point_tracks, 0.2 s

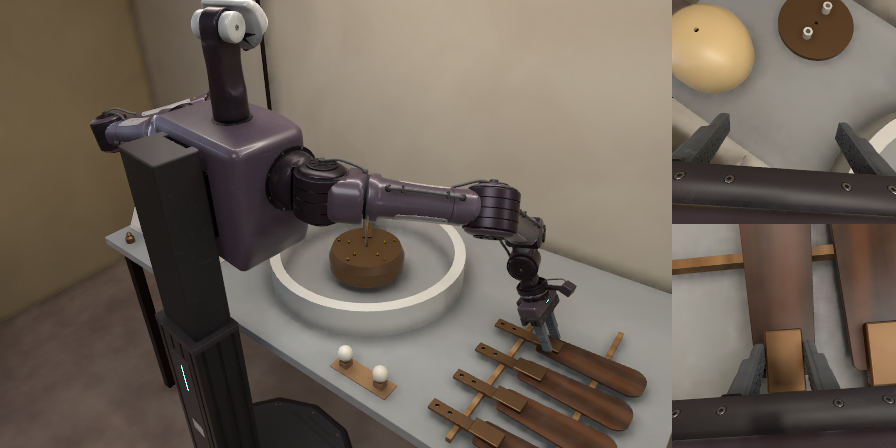R 507 274 1233, 38 90 22, -64 43 -63, 39. L -268 -181 1646, 13 43 89, 98 5 -17, 110. Base. Camera 944, -4 -85 -53
0: (534.5, 295.1, 1.206)
1: (554.5, 332.1, 1.251)
2: (544.9, 346.5, 1.214)
10: (238.4, 144.2, 1.539)
11: (269.7, 166.3, 1.635)
12: (230.2, 165.1, 1.657)
base: (0.000, 0.000, 0.000)

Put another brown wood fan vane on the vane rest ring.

0: (535.4, 288.6, 1.197)
1: (554.9, 327.3, 1.239)
2: (546.8, 339.2, 1.208)
10: (238.3, 144.3, 1.539)
11: (269.6, 166.3, 1.635)
12: (230.1, 165.1, 1.657)
